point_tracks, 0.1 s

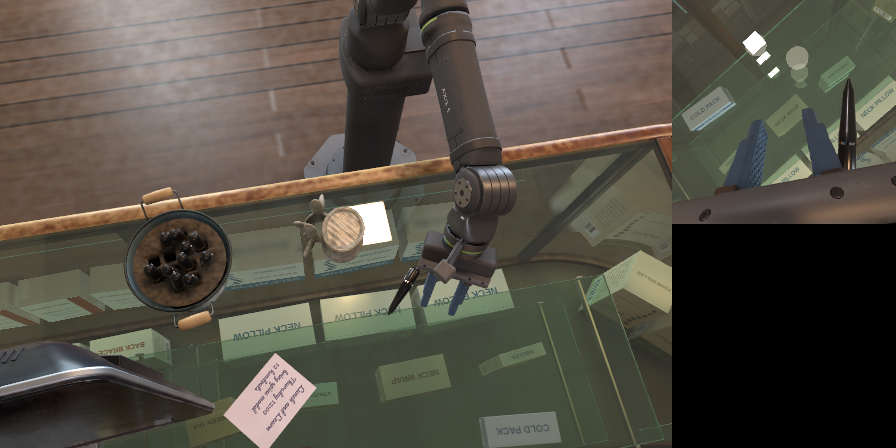R 172 130 934, -18 79 58, -95 -29 10, 36. Camera 961, 2 -36 -93
0: (461.1, 246.0, 0.864)
1: (455.1, 306.6, 0.931)
2: (422.4, 296.4, 0.937)

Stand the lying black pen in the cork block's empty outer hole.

hold
